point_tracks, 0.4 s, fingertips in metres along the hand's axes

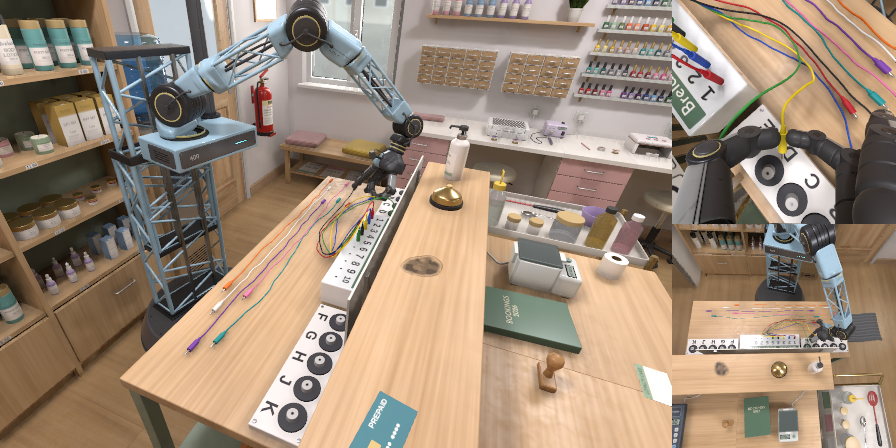R 144 -96 1306, -39 90 21, -43 -38 82, 5, tips 0 -16 158, 30 115 165, 0 12 160, -30 113 166. Camera 682, 4 -85 -52
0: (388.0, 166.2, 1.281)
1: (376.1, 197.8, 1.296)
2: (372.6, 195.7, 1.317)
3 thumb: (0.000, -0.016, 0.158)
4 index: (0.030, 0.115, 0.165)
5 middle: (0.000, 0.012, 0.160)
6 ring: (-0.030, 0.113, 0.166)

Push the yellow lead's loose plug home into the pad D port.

0: (388.6, 164.3, 1.308)
1: (376.5, 194.0, 1.293)
2: (372.2, 192.7, 1.306)
3 thumb: (0.000, -0.014, 0.156)
4 index: (0.030, 0.118, 0.163)
5 middle: (0.000, 0.008, 0.158)
6 ring: (-0.030, 0.113, 0.167)
